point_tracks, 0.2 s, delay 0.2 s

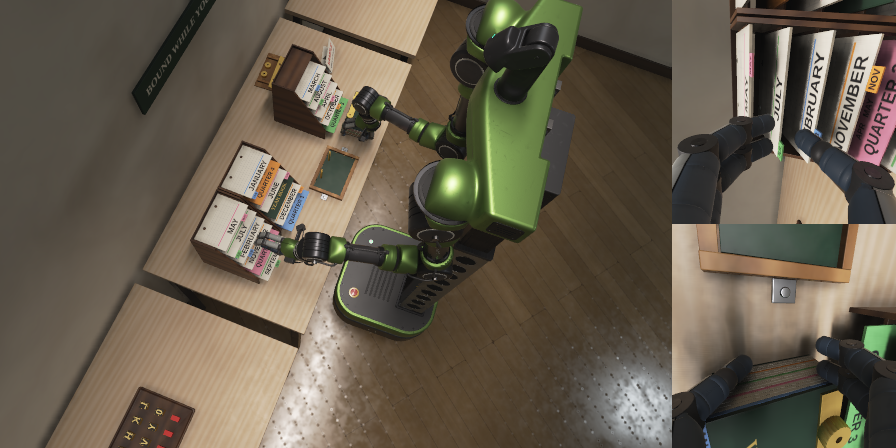R 66 -343 1936, -44 23 87, -87 -34 -35, 55, tips 0 -36 146, 12 35 147, -12 36 147. L -229 58 1566, -88 -17 44, 33 46 83, 17, tips 0 18 146, 12 -16 147, -12 -16 147. Base. Camera 1723, 7 -35 -94
0: (367.7, 120.8, 1.832)
1: (360.6, 137.5, 1.949)
2: (343.8, 129.6, 1.923)
3: (0.000, -0.036, 0.146)
4: (0.012, 0.035, 0.147)
5: (-0.012, 0.036, 0.147)
10: (293.9, 249.3, 1.513)
11: (264.0, 244.3, 1.582)
12: (258.7, 239.1, 1.551)
13: (0.000, 0.018, 0.146)
14: (0.012, -0.016, 0.147)
15: (-0.012, -0.016, 0.147)
base: (0.000, 0.000, 0.000)

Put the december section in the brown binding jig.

0: (372.5, 108.6, 1.851)
1: (365.3, 125.9, 1.968)
2: (348.6, 117.9, 1.942)
3: (0.000, -0.037, 0.146)
4: (0.012, 0.036, 0.147)
10: (293.9, 249.2, 1.513)
11: (264.1, 244.2, 1.582)
12: (258.7, 238.9, 1.551)
14: (0.012, -0.017, 0.147)
15: (-0.012, -0.017, 0.147)
